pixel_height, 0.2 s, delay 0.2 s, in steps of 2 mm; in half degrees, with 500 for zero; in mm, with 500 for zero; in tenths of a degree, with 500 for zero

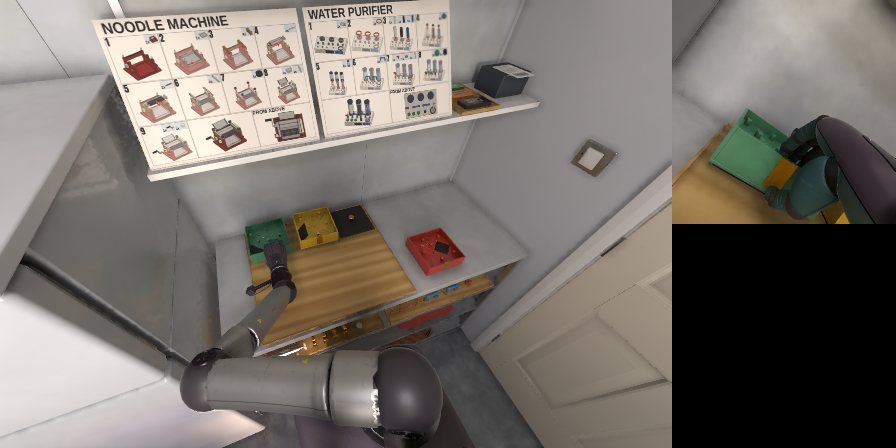R -251 827 603, -24 73 64, -25 -68 69, 28, tips 15 22 124, 21 65 125, 4 65 125, -12 67 121, -26 83 110. Base. Camera 1697, 0 74 68, 100 0 0

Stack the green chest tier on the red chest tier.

R270253434500500500499t500500500m499500500r499499501l499509498 B500500500
